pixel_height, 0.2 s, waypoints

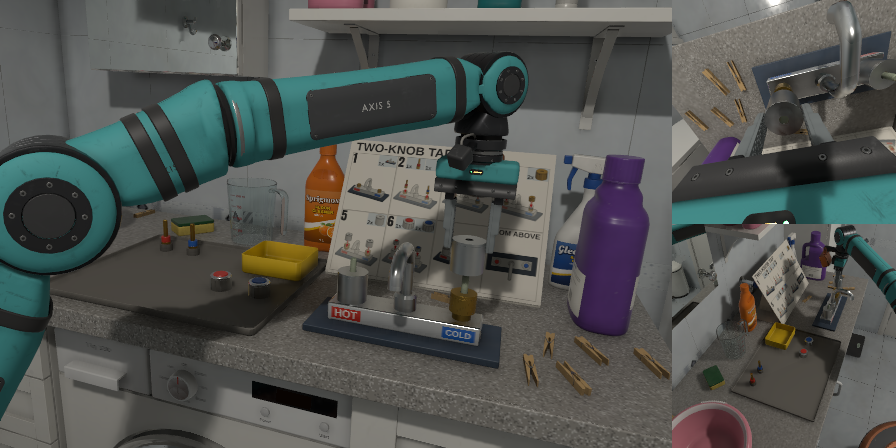R 206 215 728, 0 100 0, -95 0 33, 49. Camera 381, 1 26 97, 100 -4 0

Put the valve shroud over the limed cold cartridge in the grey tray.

R454196231500500500491
